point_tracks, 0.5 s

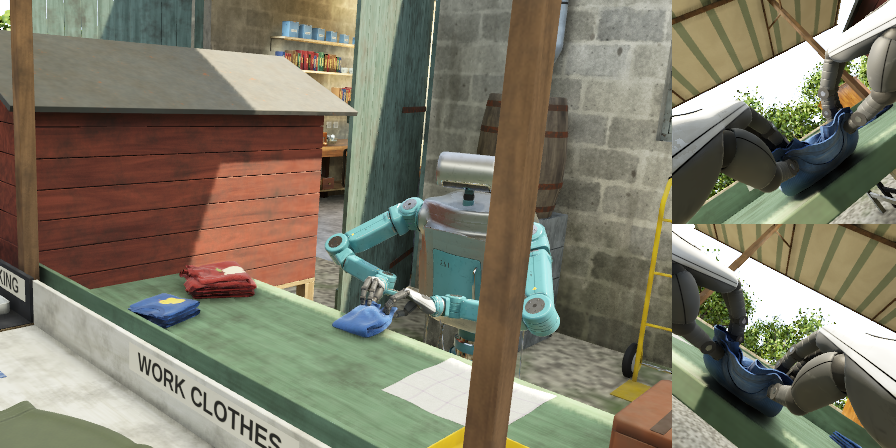R 98 250 2111, -31 66 -69, -21 -75 -62, 4, tips 17 40 123, 24 58 125, 4 59 125. L 159 269 2049, -83 52 -19, 40 80 44, 4, tips 16 -41 122, 20 -60 125, 4 -60 124. Base. Camera 718, 6 -98 -20
0: (376.9, 276.2, 2.193)
1: (367.3, 306.4, 2.118)
2: (365.9, 301.2, 2.104)
3: (0.017, 0.040, 0.123)
4: (0.024, 0.058, 0.125)
5: (0.004, 0.059, 0.125)
10: (420.3, 291.1, 2.072)
11: (389.4, 315.5, 2.054)
12: (386.5, 309.6, 2.044)
13: (0.016, -0.041, 0.122)
14: (0.020, -0.060, 0.125)
15: (0.004, -0.060, 0.124)
base: (0.000, 0.000, 0.000)

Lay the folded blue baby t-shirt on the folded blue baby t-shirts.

0: (371.9, 261.4, 2.163)
1: (365.0, 295.2, 2.102)
2: (363.0, 291.7, 2.088)
3: (0.019, 0.062, 0.113)
4: (0.020, 0.041, 0.117)
5: (0.005, 0.050, 0.121)
10: (415.7, 275.5, 2.040)
11: (387.2, 304.0, 2.037)
12: (384.0, 299.9, 2.027)
13: (0.018, -0.060, 0.113)
14: (0.020, -0.043, 0.118)
15: (0.004, -0.053, 0.122)
